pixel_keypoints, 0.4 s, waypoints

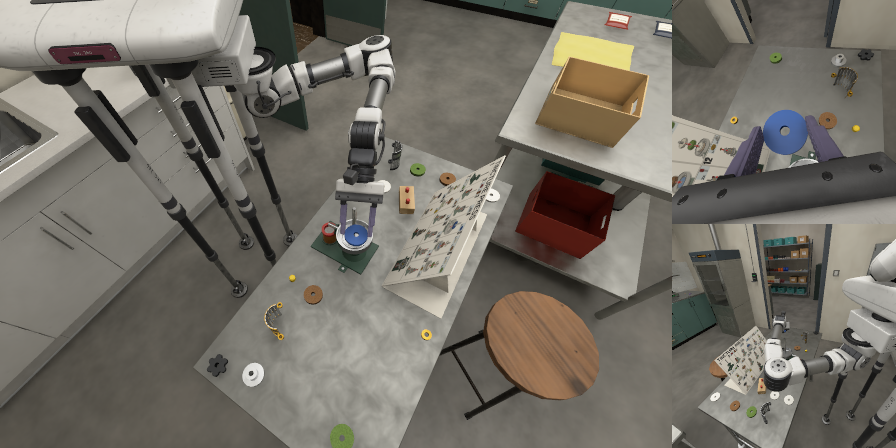R 50 16 774, -7 98 20, -99 -9 11, 55. Base. Camera 928, -5 -54 -84

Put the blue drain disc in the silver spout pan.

R544379552546453550520445556
